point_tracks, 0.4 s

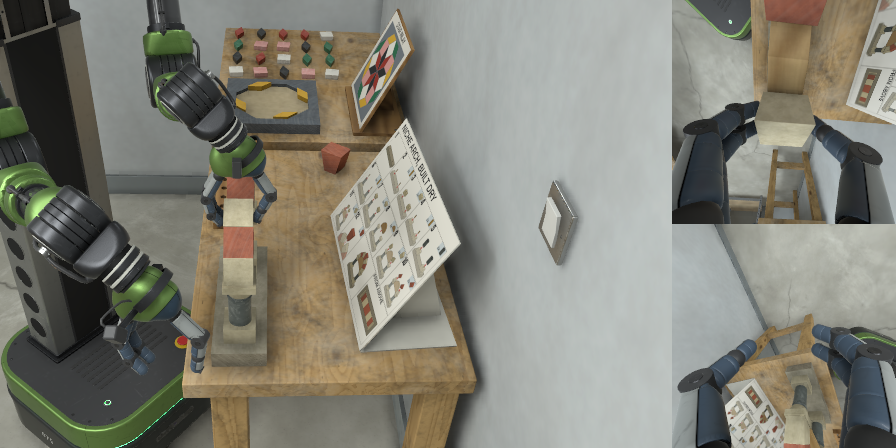R -228 188 957, 13 84 53, -97 -1 26, 61, tips 0 -39 145, 12 38 146, -12 38 146. L -167 -16 1199, -7 80 60, 99 1 10, 45, tips 0 31 145, 12 -31 146, -12 -31 146. Base. Camera 1772, 7 -78 -62
0: (144.1, 291.8, 0.894)
1: (195.5, 362.2, 0.947)
2: (142.4, 358.6, 0.968)
3: (0.000, -0.039, 0.145)
4: (0.012, 0.038, 0.146)
5: (-0.012, 0.038, 0.146)
10: (236.8, 153.9, 1.128)
11: (256.7, 214.2, 1.202)
12: (218.8, 213.7, 1.196)
13: (0.000, 0.031, 0.145)
14: (0.012, -0.031, 0.146)
15: (-0.012, -0.031, 0.146)
base: (0.000, 0.000, 0.000)

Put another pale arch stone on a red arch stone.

0: (144.3, 291.9, 0.893)
1: (195.8, 362.3, 0.947)
2: (142.4, 358.7, 0.968)
3: (0.000, -0.040, 0.145)
4: (0.012, 0.039, 0.146)
5: (-0.012, 0.039, 0.146)
10: (236.8, 154.8, 1.129)
11: (258.8, 215.0, 1.204)
12: (216.7, 214.5, 1.197)
13: (0.000, 0.035, 0.145)
14: (0.012, -0.035, 0.146)
15: (-0.012, -0.035, 0.146)
